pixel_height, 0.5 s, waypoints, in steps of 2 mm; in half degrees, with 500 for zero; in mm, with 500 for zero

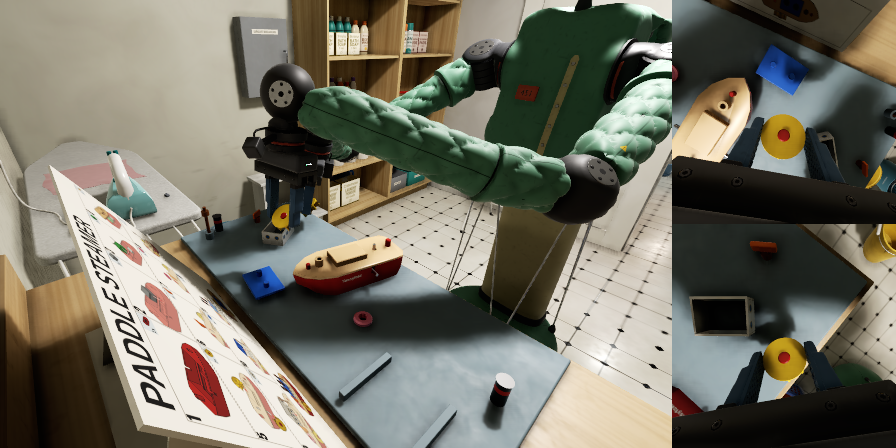R -66 337 712, -17 99 1, 1 -1 100, 48. L -95 279 539, -9 99 -11, -77 0 64, 48. Camera 1300, 0 48 88, 100 -1 0

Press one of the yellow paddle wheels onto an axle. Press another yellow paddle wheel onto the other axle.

R320211482491549460490 L330228511538449480490
